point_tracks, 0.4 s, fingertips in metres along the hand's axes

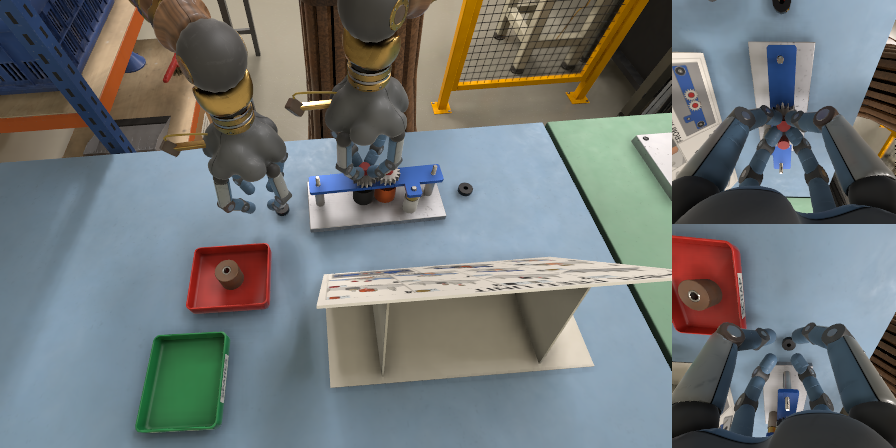R -141 -55 686, 3 53 85, 60 -69 41, 38, tips 0 -29 179, 29 0 179, 0 29 179, -29 0 179. L 51 -108 667, 3 53 85, -78 -52 35, 14, tips 0 16 178, 17 0 178, -1 -18 178, -17 0 178. Base. Camera 630, -3 -52 -85
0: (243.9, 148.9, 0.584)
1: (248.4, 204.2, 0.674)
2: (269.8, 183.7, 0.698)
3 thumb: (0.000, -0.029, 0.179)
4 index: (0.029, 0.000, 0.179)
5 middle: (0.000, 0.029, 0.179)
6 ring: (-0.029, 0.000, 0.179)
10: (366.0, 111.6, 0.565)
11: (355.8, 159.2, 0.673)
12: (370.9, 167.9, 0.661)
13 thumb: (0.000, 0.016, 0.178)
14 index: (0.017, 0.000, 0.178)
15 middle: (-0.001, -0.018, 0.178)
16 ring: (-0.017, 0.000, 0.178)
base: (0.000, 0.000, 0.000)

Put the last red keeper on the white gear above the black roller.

0: (243.6, 148.9, 0.584)
1: (248.3, 204.2, 0.674)
2: (269.6, 183.7, 0.698)
10: (366.2, 113.6, 0.568)
11: (358.9, 162.5, 0.673)
12: (367.8, 167.7, 0.666)
13 thumb: (0.000, 0.001, 0.168)
14 index: (-0.007, 0.000, 0.163)
15 middle: (0.000, 0.007, 0.163)
16 ring: (0.008, 0.000, 0.162)
